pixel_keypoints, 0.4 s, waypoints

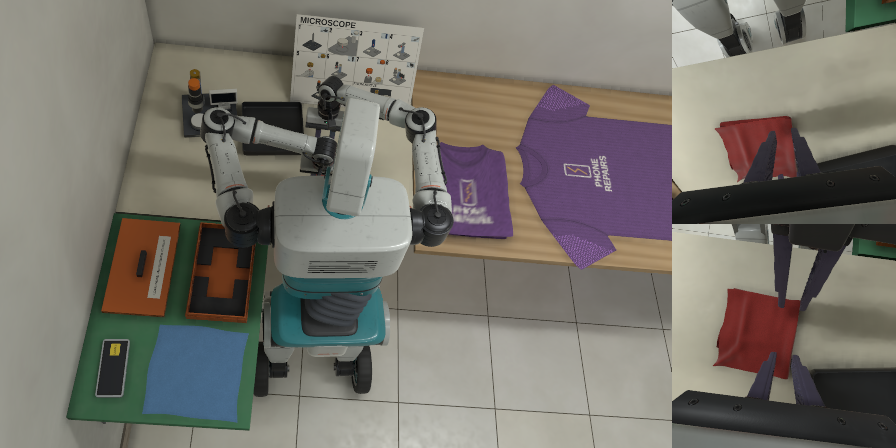R -44 -232 2099, -12 65 75, -99 -11 -5, 28. L -53 -137 2046, -8 27 96, -99 -11 -5, 28. Base. Camera 1789, 10 -47 -88

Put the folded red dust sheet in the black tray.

R490362513 L485421516 B500500500
